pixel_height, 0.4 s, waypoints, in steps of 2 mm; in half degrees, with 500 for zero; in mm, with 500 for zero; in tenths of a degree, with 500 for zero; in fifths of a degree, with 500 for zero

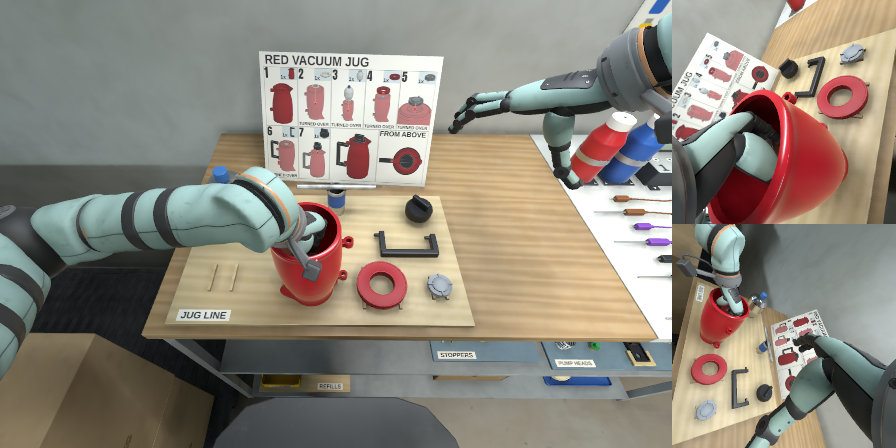R 201 237 280, 0 100 0, -71 0 71, 81, tips 13 -32 89, 18 110 89, 3 111 91. L -48 435 271, -12 99 -9, -50 -14 -86, 13, tips 13 -21 104, 13 -57 105, 5 -36 60. Base. Head 0 48. Camera 1420, 0 79 61, 100 0 0

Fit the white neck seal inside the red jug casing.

R504159591t500500500m500501499 L307259485500500500499t500499499i500501500m500500500 B500500500 E501499
